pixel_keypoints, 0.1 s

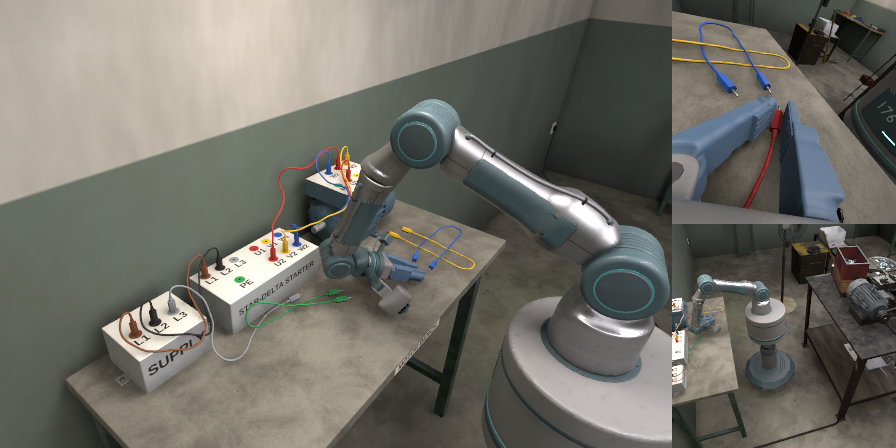R 213 131 1181, 85 21 47, 33 48 -81, 11. Base. Camera 731, 4 -86 -52

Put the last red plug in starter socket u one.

R545554499581564495584570502 B500500500
